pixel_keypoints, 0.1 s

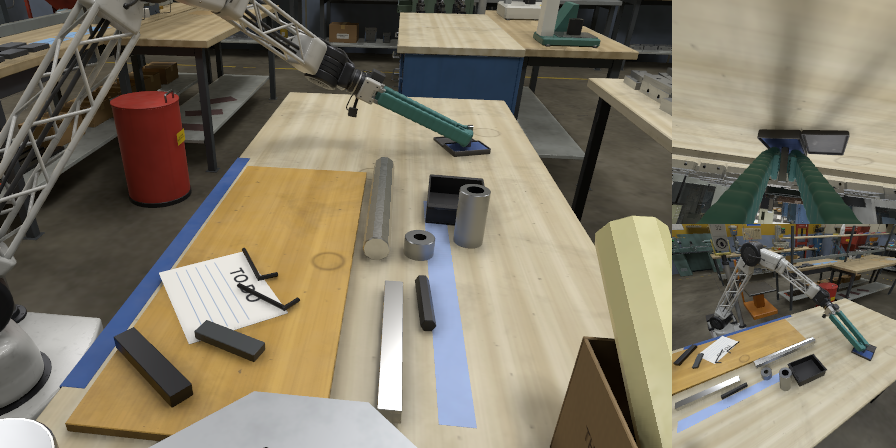R 343 -246 1425, 90 39 18, 3 -48 88, 12. Camera 1379, 1 -88 -48

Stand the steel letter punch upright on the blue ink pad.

R585338500625371490621360509
